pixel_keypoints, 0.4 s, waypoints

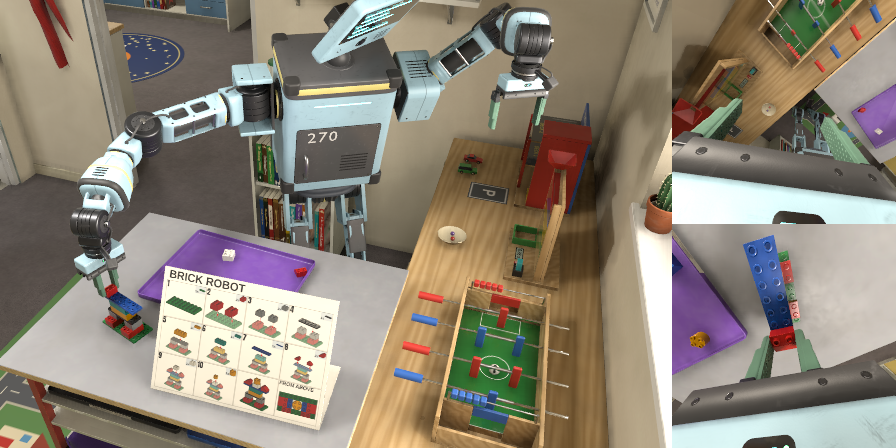R -591 165 1554, -2 81 59, -59 47 -66, 30. L 447 -257 1502, -3 81 59, -97 12 -21, 110. Base. Camera 1175, 3 -81 -59

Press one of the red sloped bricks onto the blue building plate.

R264545505277595498271602511 L686279499652350499699344499 B500500500
